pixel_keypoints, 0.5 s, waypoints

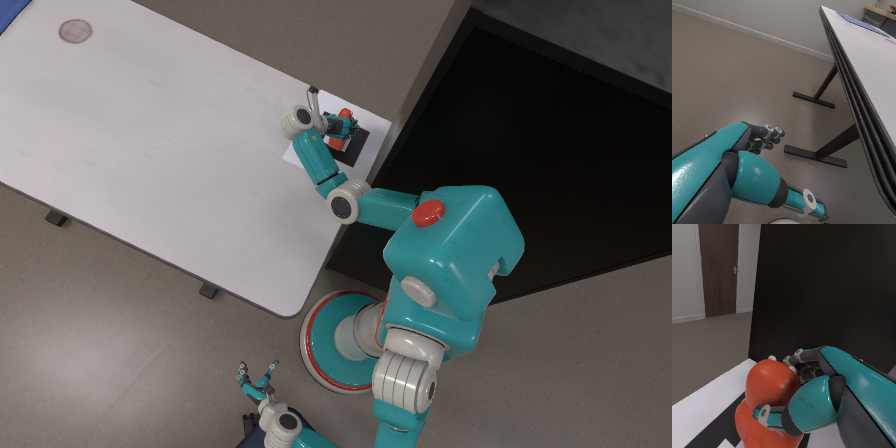R 22 -250 982, 21 -33 92, 96 26 -12, 36, tips 10 7 82, 13 53 83, 3 53 83, -9 50 80, -18 49 72. L -167 305 881, 8 -65 75, 96 -14 -22, 63, tips 10 8 81, 14 -69 82, 3 -70 83, -8 -70 80, -19 -69 68. Camera 1707, 15 -33 -93

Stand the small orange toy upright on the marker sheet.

R498353503495342503520351502t500495500i500504500m500504500r500504500l500505500 L409791500440706500405709500
